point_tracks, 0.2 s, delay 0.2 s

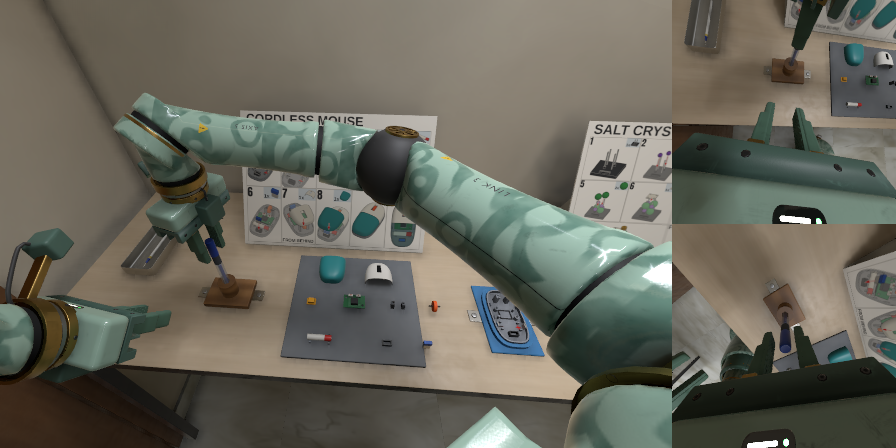R -216 42 497, 0 74 68, 35 -63 69, 28. L -254 125 391, 14 17 97, 97 15 -17, 27. Base. Head -30 43. Camera 1313, 0 -73 -68
0: (185.2, 190.7, 0.416)
1: (200.4, 257.3, 0.480)
2: (218.5, 238.0, 0.513)
10: (50.5, 332.6, 0.274)
11: (163.1, 318.8, 0.387)
12: (133.4, 311.6, 0.395)
base: (0.000, 0.000, 0.000)
head: (-0.519, 0.754)

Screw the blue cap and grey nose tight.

0: (186.2, 191.0, 0.417)
1: (205.3, 258.0, 0.480)
2: (215.3, 237.5, 0.516)
10: (50.7, 332.5, 0.274)
11: (163.2, 318.7, 0.387)
12: (133.5, 311.6, 0.395)
head: (-0.517, 0.754)
